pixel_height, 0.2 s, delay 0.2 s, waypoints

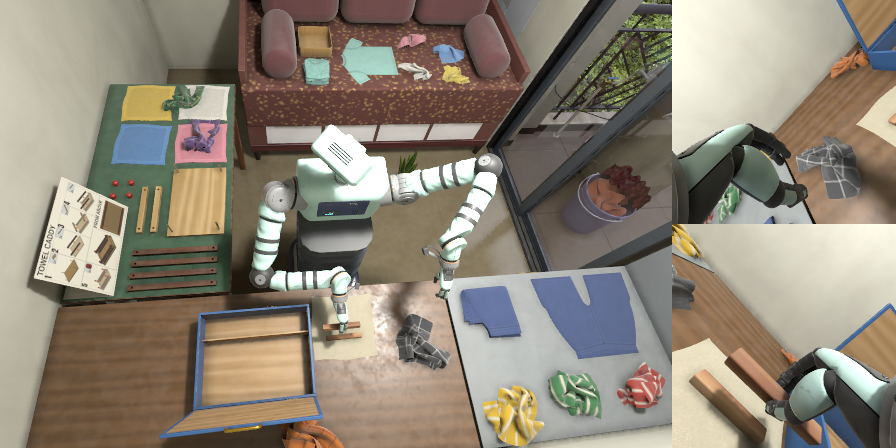R 161 1470 305, 2 95 -32, 9 -32 -94, 15, tips 12 25 105, 17 51 106, 3 53 105. L 480 1247 399, 0 100 0, -11 0 99, 36, tips 13 -15 105, 18 -64 105, 4 -64 105. Base. Camera 1580, 8 89 45, 100 -9 0

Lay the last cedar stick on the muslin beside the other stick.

R344325067499500499486t503519494i500487495m500495498 L436287333500500500501t500500500i500500500m500500500 B500500500
